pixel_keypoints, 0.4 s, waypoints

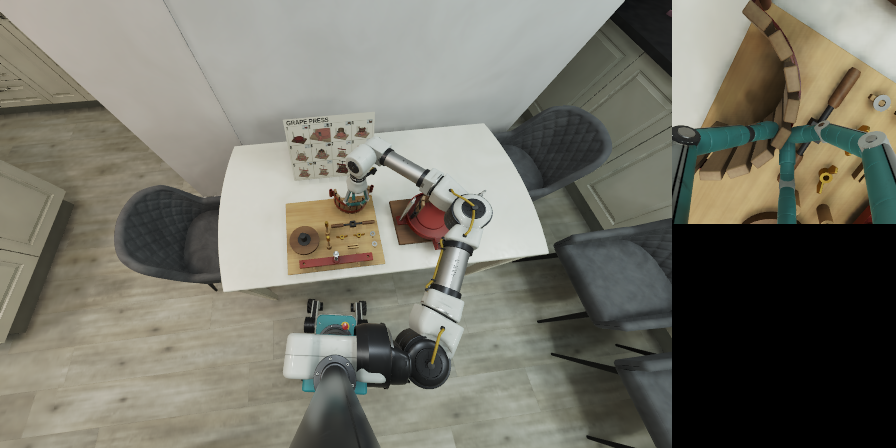R 81 -95 1003, 1 39 92, 12 91 -39, 4, tips 0 -12 198, 4 6 196, -4 6 197. Base. Camera 1771, 0 -39 -92

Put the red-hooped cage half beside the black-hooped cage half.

R519441479517455488518473474t500531486i473477483m528476482 B500500500
